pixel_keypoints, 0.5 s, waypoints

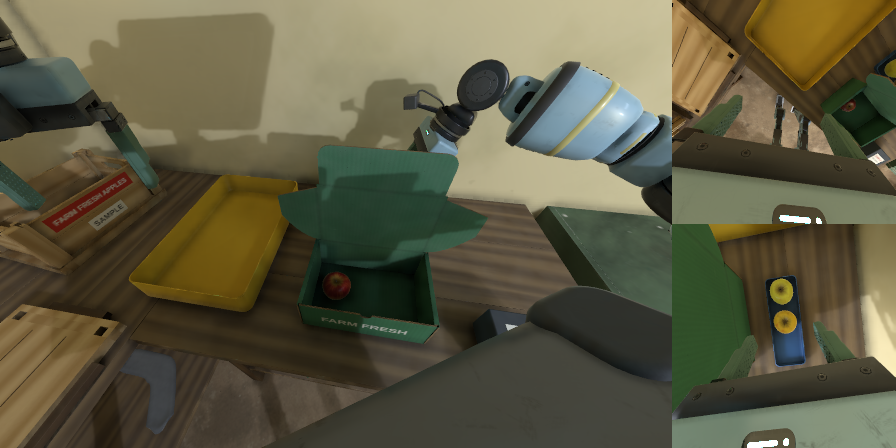R 153 -107 514, -43 57 70, 10 -74 67, 79. L -294 -45 269, 0 70 72, 94 -25 24, 110. Base. Head -20 46. Camera 503, 0 -70 -72

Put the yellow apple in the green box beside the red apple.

R575419694556495662545458647 L145263499 B500500500
